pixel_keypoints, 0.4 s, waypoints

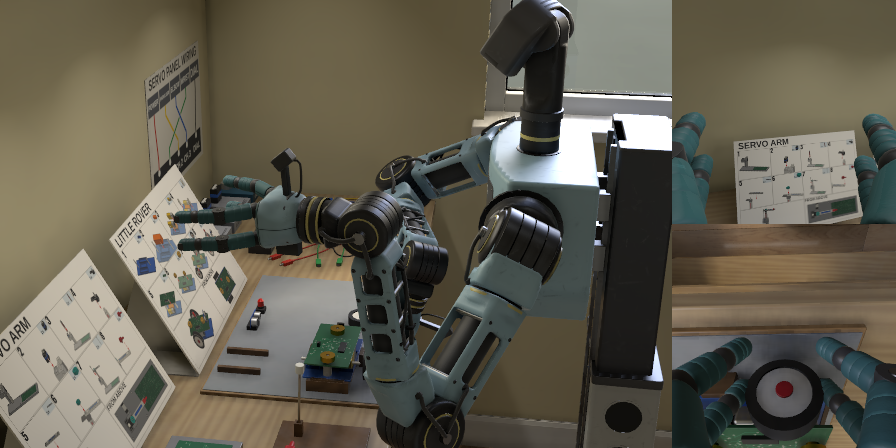R 82 255 1879, -31 86 41, -17 37 -91, 46, tips 19 -31 131, 19 31 131, -19 34 131, -19 -34 131. L -162 -16 1368, -93 -7 37, 37 -38 85, 112, tips 19 66 131, 19 -66 131, -19 -66 131, -19 66 131. Base. Camera 980, 0 -93 -37

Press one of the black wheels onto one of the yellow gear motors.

R558629502538699500534724503t500500501i500500501m500462486r500539486 L459491500398454500351509500 B500500500
